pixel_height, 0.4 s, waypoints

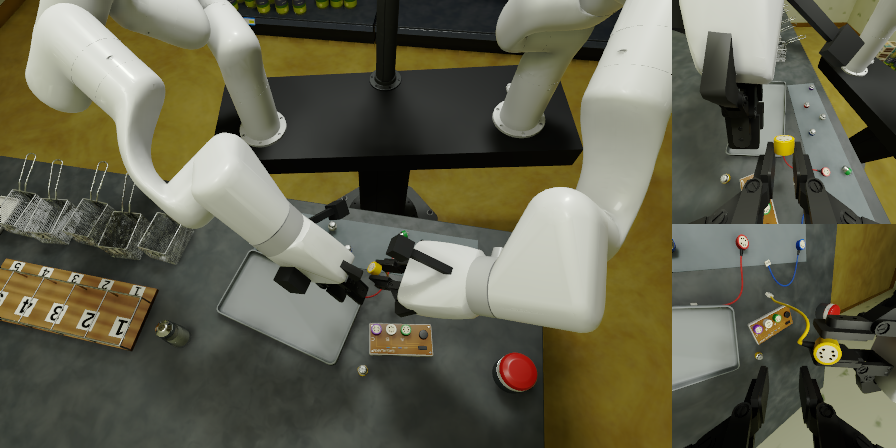R -33 602 209, 53 81 -25, 76 -58 -29, 32. L 35 593 225, -73 58 35, 39 -6 92, 19. Camera 801, -7 88 47, 100 8 0

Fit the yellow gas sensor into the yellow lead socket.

R342337135502463544500 L388274209500500500481
